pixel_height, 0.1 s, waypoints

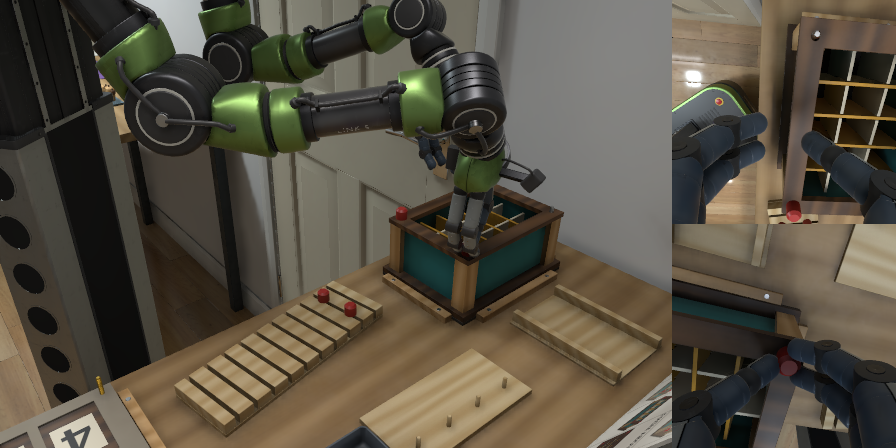R 178 440 725, -4 100 -3, -54 -4 -84, 5, tips 0 -11 144, 12 11 146, -12 11 146. L 173 404 920, 3 100 -1, 60 -3 -80, 26, tips 0 22 145, 12 -21 147, -12 -21 147. Base. Camera 566, -1 49 87, 100 2 0

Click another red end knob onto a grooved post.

R469239129500500500495t500522489i500483493m500481492 L445161163500500500501t500500500i500500500m500500500 B499500500
